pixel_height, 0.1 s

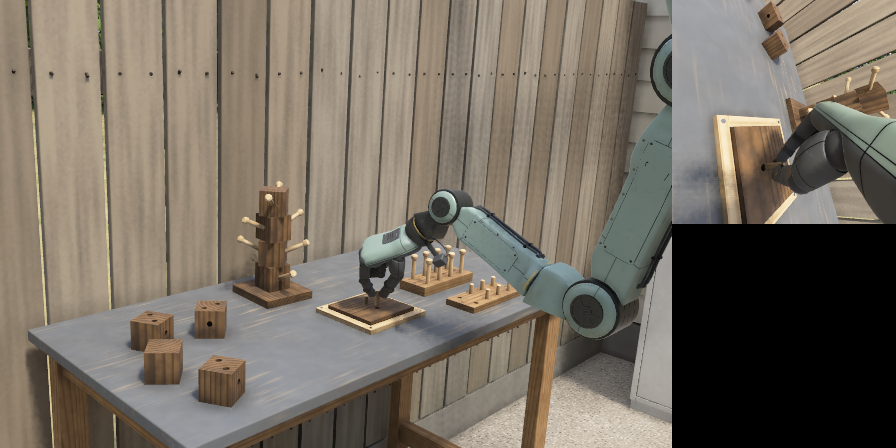R 111 510 1467, -1 91 42, -99 -6 9, 0, tips 20 44 149, 22 69 150, 8 54 78, -14 51 69. Camera 569, 1 24 97, 100 -4 0

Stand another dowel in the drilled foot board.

R377290058500500499500t501506499i501495498m500500500r500500500
